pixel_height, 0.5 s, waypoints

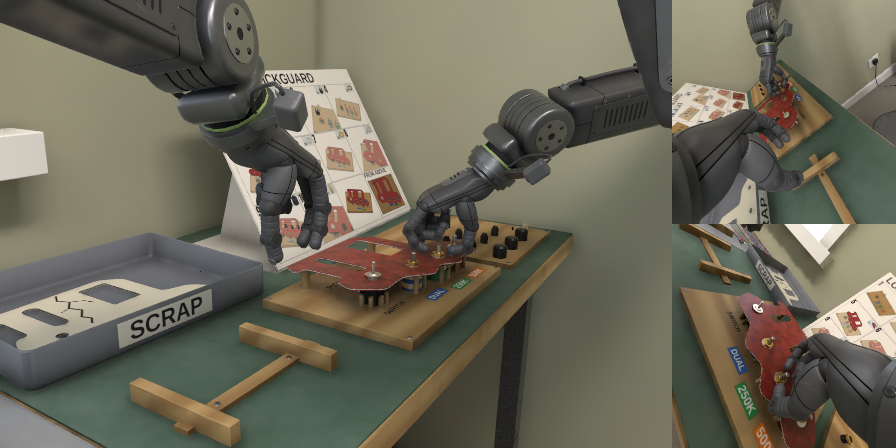R 132 242 735, -7 100 0, -99 -7 9, 12, tips 14 22 90, 14 57 92, 6 37 62, -8 34 54, -18 33 48. L -38 165 532, 0 100 0, -52 0 -85, 40, tips 13 -13 104, 20 -66 105, 6 -65 105, -8 -34 56, -18 -33 50. Base. Camera 273, 0 26 96, 100 -1 0

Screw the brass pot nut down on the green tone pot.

R435254032500461499497t500501500i500498500m500500500r500500501l500500502 L292243108500500500499t500500500i500501500m500499500r499500500l500500500 B500500500
